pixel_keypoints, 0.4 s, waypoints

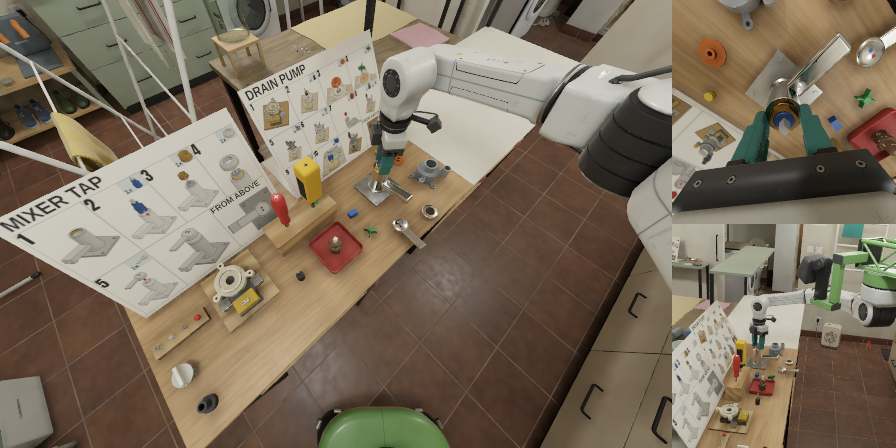R 127 -165 606, 0 46 89, 7 89 -45, 41. Base. Head 0 63. Camera 575, 0 -45 -89

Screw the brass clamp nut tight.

R556352499536400490555416510 B500500500 E500499
